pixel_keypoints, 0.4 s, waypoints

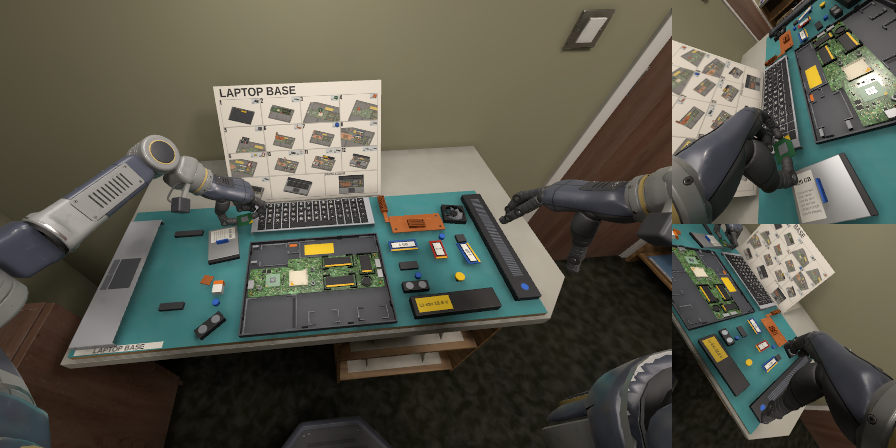R 329 26 467, 0 65 76, -52 -65 56, 96, tips 15 -12 123, 21 106 124, 4 106 125, -13 107 122, -28 104 102. L -219 -7 695, 0 65 76, -93 28 -24, 18, tips 17 -24 106, 17 -70 107, 6 -45 63, -10 -42 56, -22 -41 51. Base. Camera 1430, 0 -65 -76

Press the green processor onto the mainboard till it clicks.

R748439500t500500500i500500500 L411457457417511471427513454t500495498i501506498m500500500r500500500l500500500 B500500500
